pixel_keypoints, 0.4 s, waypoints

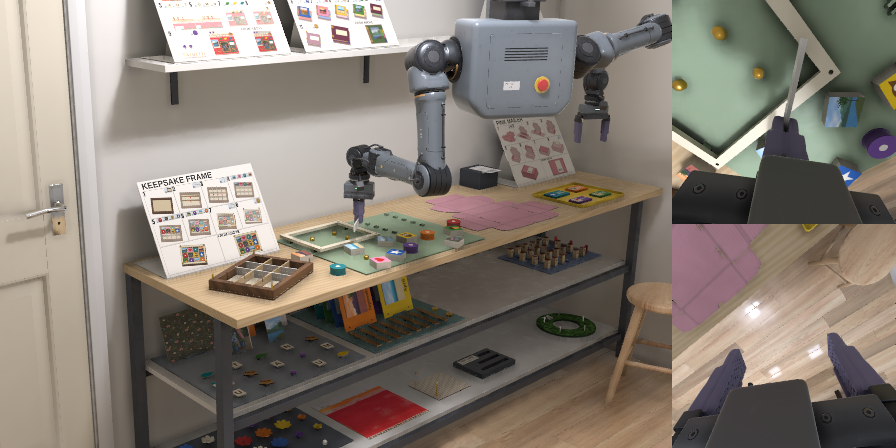R 905 -304 3202, -1 96 28, 96 -7 27, 94. L 75 -17 2947, -1 96 27, 98 6 -18, 3. Base. Camera 908, 1 -96 -28

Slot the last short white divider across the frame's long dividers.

R755321500 L491450463493505464489506461
